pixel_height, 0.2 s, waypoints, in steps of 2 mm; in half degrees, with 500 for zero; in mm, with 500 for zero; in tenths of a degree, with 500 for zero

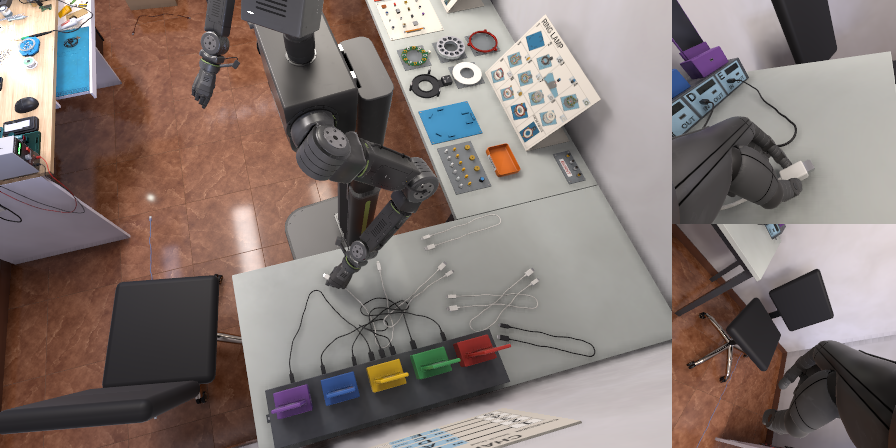R -462 1063 896, -43 90 4, -11 0 -99, 15, tips 13 20 105, 13 59 105, 6 37 62, -8 34 55, -18 33 50. L -32 1301 330, -30 94 17, 48 0 88, 5, tips 14 -27 104, 13 -52 105, 6 -38 53, -9 -36 47, -18 -35 43. Base. Camera 2103, -1 93 38, 100 1 0

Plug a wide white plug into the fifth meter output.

R204100520t500500500i500500500m500500499r500500500l500500499 L329278395500497500495t501491497i501508498m500500500r500500500l500500500 B500500500
